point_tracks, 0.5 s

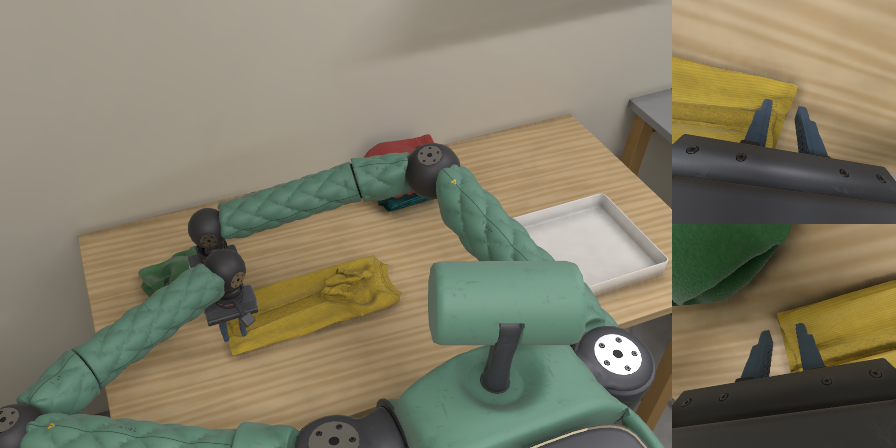R -276 160 1772, 1 73 69, 94 -25 25, 30. L -229 244 1680, 0 72 70, -93 25 -25, 30. Base. Camera 1389, -1 -73 -68
0: (212.2, 255.3, 1.690)
1: (208.1, 293.4, 1.766)
2: (228.7, 287.7, 1.779)
10: (227.8, 297.0, 1.596)
11: (222.5, 334.8, 1.674)
12: (243.9, 328.5, 1.686)
base: (0.000, 0.000, 0.000)

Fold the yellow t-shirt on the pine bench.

0: (219.8, 264.5, 1.714)
1: (215.4, 301.8, 1.790)
2: (235.6, 296.1, 1.802)
10: (231.9, 306.4, 1.622)
11: (226.5, 343.6, 1.698)
12: (247.6, 337.3, 1.711)
